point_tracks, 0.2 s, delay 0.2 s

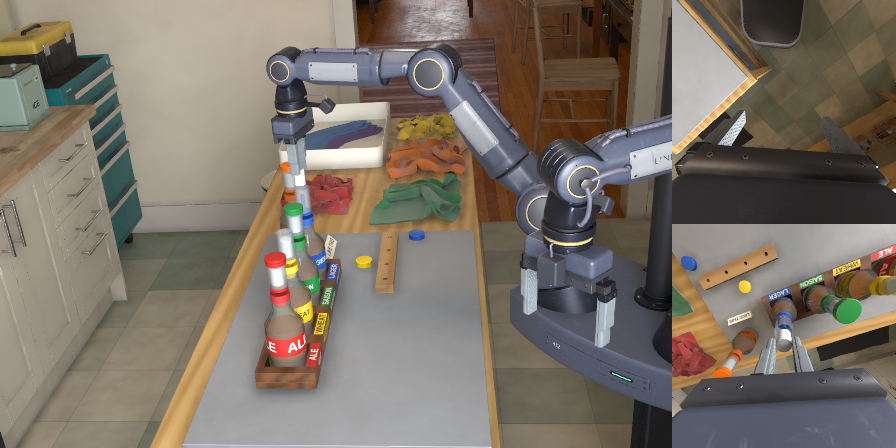R -82 -124 1793, 9 90 43, -36 43 -82, 22. L 317 133 1142, 9 90 43, 63 29 -72, 110. Base. Camera 1829, -9 -90 -43
0: (291.4, 113.1, 1.741)
1: (301.2, 162.3, 1.810)
2: (293.4, 169.6, 1.776)
10: (566.8, 242.0, 1.091)
11: (604.6, 337.1, 1.095)
12: (526.6, 302.3, 1.190)
base: (0.000, 0.000, 0.000)

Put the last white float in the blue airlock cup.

0: (292.1, 119.4, 1.747)
1: (301.4, 168.4, 1.816)
2: (294.3, 175.2, 1.783)
10: (567.1, 242.1, 1.090)
11: (604.7, 337.3, 1.095)
12: (526.7, 302.3, 1.189)
base: (0.000, 0.000, 0.001)
